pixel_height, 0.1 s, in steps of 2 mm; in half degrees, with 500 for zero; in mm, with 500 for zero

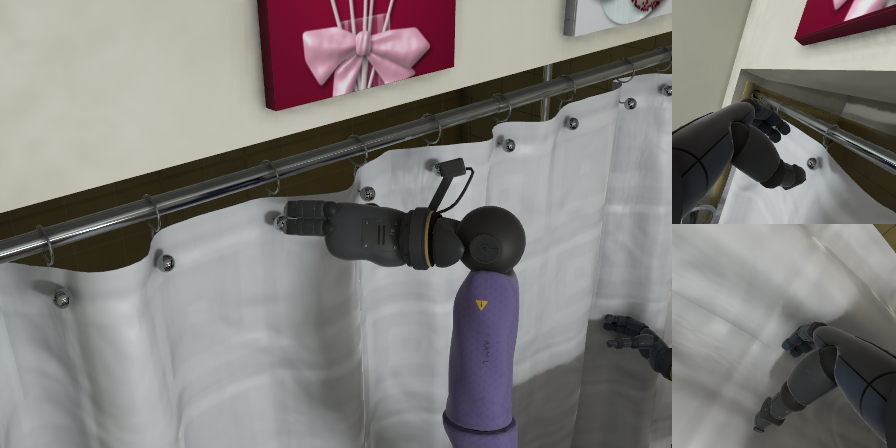R 528 897 1333, -95 -7 30, 29 14 95, 83, tips 17 -11 104, 26 92 107, 7 92 107. L -37 369 795, -57 34 74, 81 33 48, 47, tips 17 -9 106, 26 -72 107, 7 -72 107. Camera 2282, -2 42 91, 100 4 0

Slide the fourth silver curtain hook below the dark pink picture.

R611332693 L316221957501500501501t500502500i500499500m500499500
